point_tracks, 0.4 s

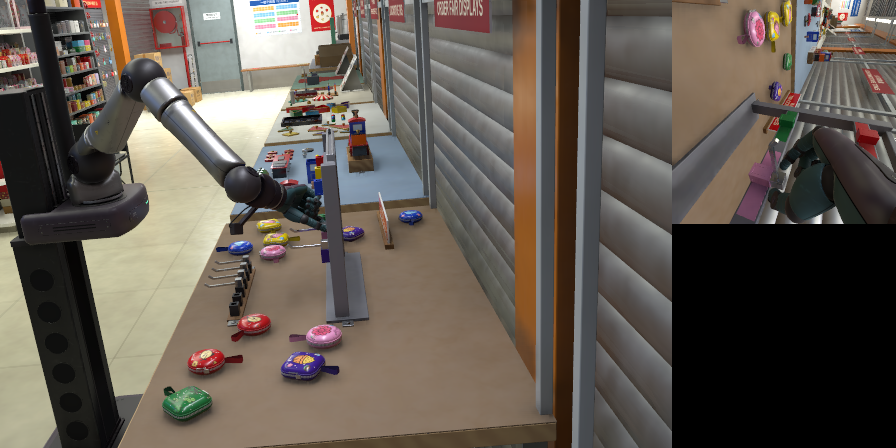R -31 2 1545, 85 51 17, -3 -29 96, 14, tips 15 26 124, 15 68 125, 6 44 73, -10 40 65, -21 40 59. Base. Camera 617, -9 -95 -30
0: (277.0, 197.3, 1.524)
1: (321.8, 226.1, 1.529)
2: (321.7, 221.9, 1.561)
3: (0.015, 0.026, 0.124)
4: (0.015, 0.068, 0.125)
5: (0.006, 0.044, 0.073)
6: (-0.010, 0.040, 0.065)
7: (-0.021, 0.040, 0.059)
base: (0.000, 0.000, 0.000)

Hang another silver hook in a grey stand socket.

0: (247.6, 197.5, 1.522)
1: (292.9, 225.9, 1.525)
2: (293.5, 221.3, 1.560)
3: (0.015, 0.024, 0.124)
4: (0.015, 0.069, 0.125)
5: (0.006, 0.044, 0.074)
